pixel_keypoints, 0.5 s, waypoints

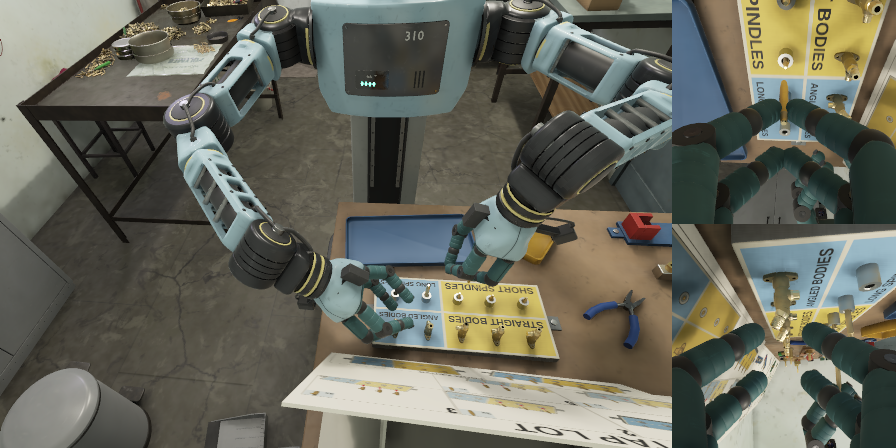R 90 132 536, 83 43 36, 13 -78 62, 23, tips 18 -20 131, 19 19 131, -19 20 131, -19 -20 131. L 189 63 536, -22 60 77, -11 77 -63, 1, tips 19 8 131, 19 -9 131, -19 -6 130, -19 6 130. Base. Camera 567, -6 -67 -74

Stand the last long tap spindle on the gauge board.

R452480459515550510506520526i500500500m500500500r500500500 L669487501623569504622554498t500491497i500515493m500512494r500488494 B500500500
